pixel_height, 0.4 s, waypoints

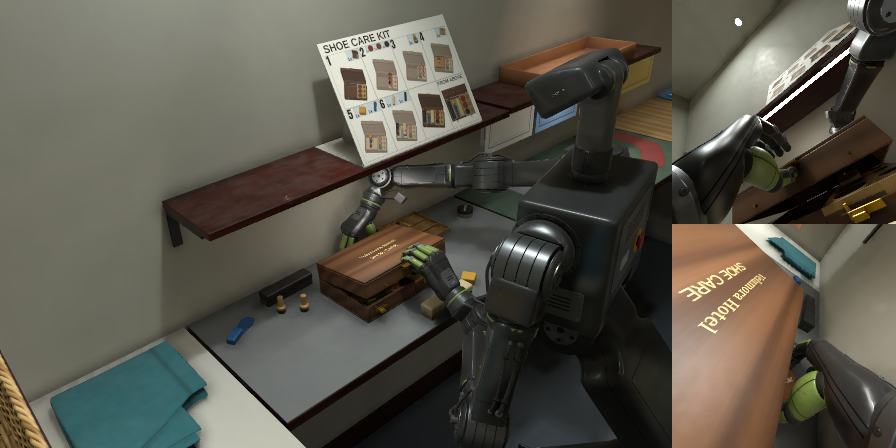R 14 894 1435, 5 100 -8, -82 -1 -57, 64, tips 15 7 125, 24 86 125, 6 86 126, -10 40 66, -22 39 59. L 138 795 1246, -64 17 74, 12 98 -13, 23, tips 15 -26 125, 21 -64 125, 4 -64 125, -13 -65 121, -28 -67 109. Base. Camera 913, -3 48 88, 100 6 0

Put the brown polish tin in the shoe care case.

R361254020500500500491t500504500i500495500m500495500r500500499l500500500 L413258118500500500498t500497500i500500500m499500500r500500500l500500500
